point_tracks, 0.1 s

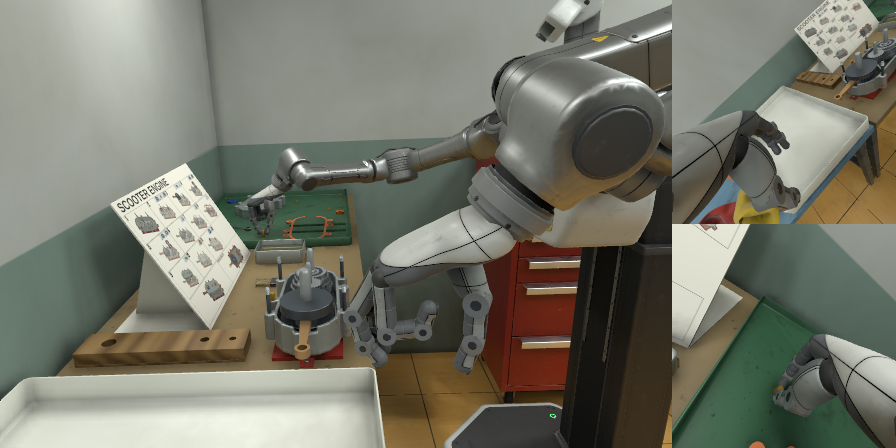R -224 18 1440, 4 95 30, -98 -3 21, 0, tips 17 41 134, 18 62 135, 7 47 74, -11 43 65. L 78 116 428, 4 95 30, 97 4 -26, 58, tips 13 -14 134, 26 -88 135, 7 -88 135, -11 -44 71. Base. Camera 1243, -4 -95 -30
0: (259.1, 190.9, 1.405)
1: (265.5, 229.0, 1.438)
2: (259.3, 228.7, 1.443)
3: (0.017, 0.041, 0.134)
4: (0.018, 0.062, 0.135)
5: (0.007, 0.047, 0.074)
6: (-0.011, 0.043, 0.065)
10: (422.8, 225.0, 0.393)
11: (464.7, 354.8, 0.418)
12: (378.2, 345.2, 0.438)
13: (0.013, -0.014, 0.134)
14: (0.026, -0.088, 0.135)
15: (0.007, -0.088, 0.135)
16: (-0.011, -0.044, 0.071)
base: (0.000, 0.000, 0.000)

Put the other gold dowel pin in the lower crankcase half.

0: (258.9, 188.7, 1.403)
1: (265.2, 226.9, 1.437)
2: (259.0, 226.7, 1.441)
3: (0.018, 0.051, 0.131)
4: (0.019, 0.052, 0.132)
5: (0.007, 0.047, 0.071)
6: (-0.011, 0.045, 0.062)
10: (422.8, 224.9, 0.393)
11: (464.9, 354.7, 0.418)
12: (377.9, 345.1, 0.439)
13: (0.013, -0.013, 0.133)
15: (0.007, -0.089, 0.135)
